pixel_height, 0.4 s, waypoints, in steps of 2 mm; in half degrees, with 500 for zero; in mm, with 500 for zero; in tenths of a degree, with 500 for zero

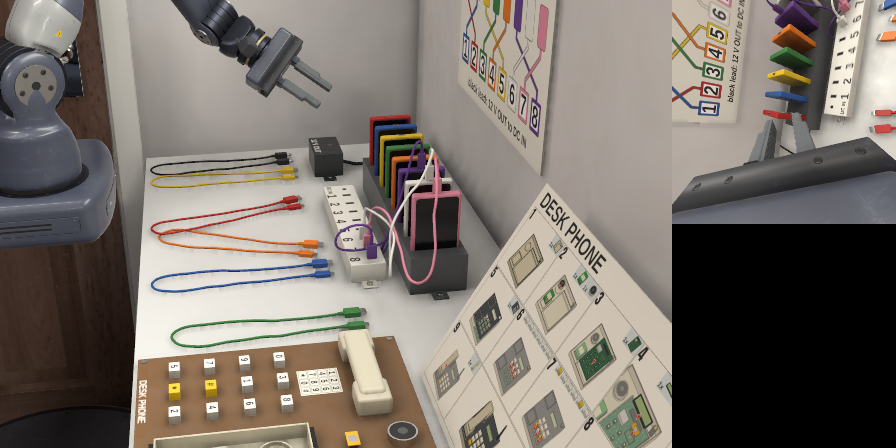R -34 535 1597, 82 53 -23, -56 66 -49, 26. Base. Camera 1535, 0 44 90, 100 1 0

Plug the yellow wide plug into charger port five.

R302100487467456513500 B500500500
